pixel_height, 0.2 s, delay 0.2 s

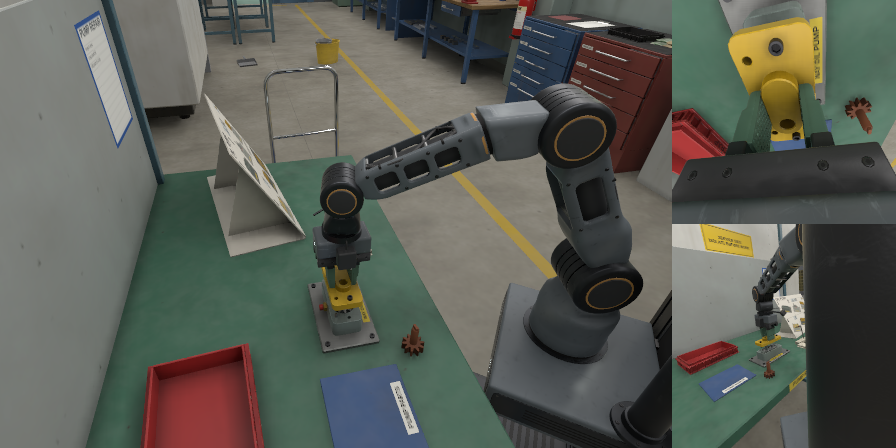R 7 527 559, -1 100 0, 98 1 21, 30. Base. Camera 633, 0 59 81, 100 1 0

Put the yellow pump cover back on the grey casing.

R340279095500500500470 B500500500
